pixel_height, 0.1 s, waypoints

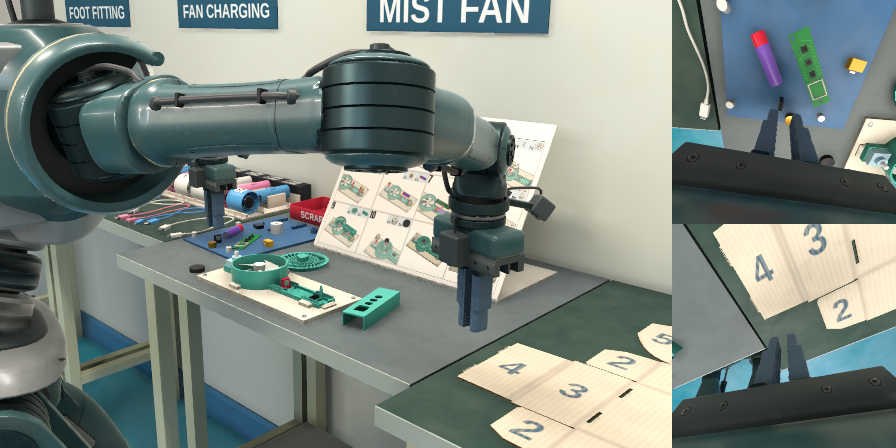R 165 354 827, 0 100 0, 52 0 -86, 10. L -245 398 1428, 0 100 0, 60 -1 -80, 17. Base. Camera 452, 0 27 96, 100 0 0

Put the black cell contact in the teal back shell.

R472317098500501500500 L213224045500495500500 B500500500
